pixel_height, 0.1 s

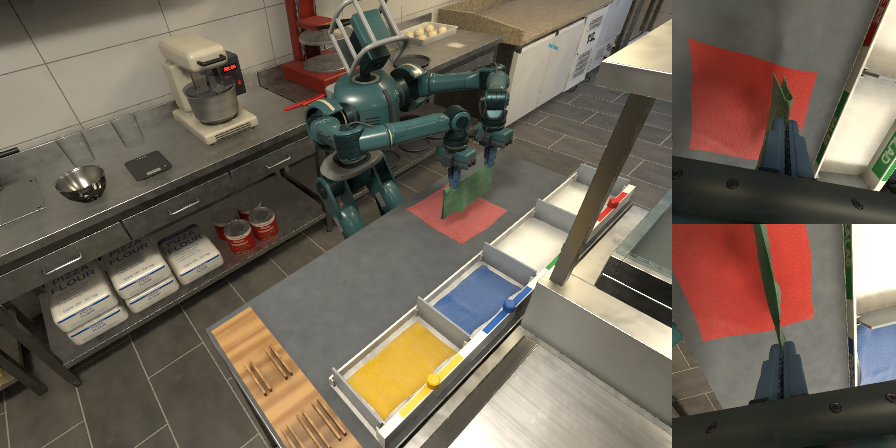R 304 692 949, 6 99 -9, 64 -11 -76, 2. L 441 692 1052, 6 100 -7, 63 -9 -77, 2. Base. Camera 876, -6 65 75, 100 9 0

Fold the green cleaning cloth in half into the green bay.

R453183184500500500503 L488162184500500500503 B500509500
